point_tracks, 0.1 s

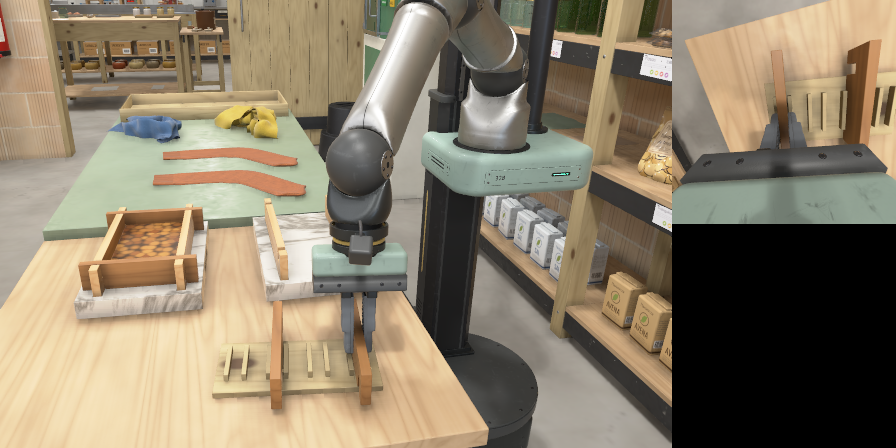R 27 146 707, 0 97 24, -100 2 -7, 11. Camera 443, 1 -92 -39
0: (357.7, 247.6, 0.679)
1: (369.3, 339.6, 0.709)
2: (344.3, 340.5, 0.706)

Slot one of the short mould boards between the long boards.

0: (357.7, 244.6, 0.677)
1: (364.9, 337.1, 0.707)
2: (348.9, 337.6, 0.705)
